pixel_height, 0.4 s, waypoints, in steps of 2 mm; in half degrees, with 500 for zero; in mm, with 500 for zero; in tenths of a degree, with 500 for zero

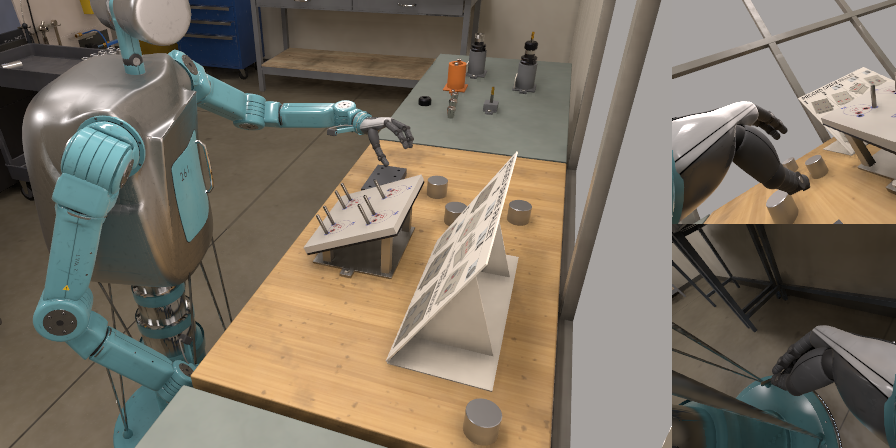R -319 1034 976, -30 56 77, 93 36 10, 0, tips 16 40 124, 21 52 125, 4 57 125. L 143 625 1336, 42 63 -65, -57 74 35, 72, tips 15 -3 124, 21 -90 126, 4 -90 125. Base. Camera 1620, -1 53 85, 100 3 0

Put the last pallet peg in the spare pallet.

R220362296492478479500t500501499i500500500m500499499 L395152498t500500500i500500500m500500500 B500500500
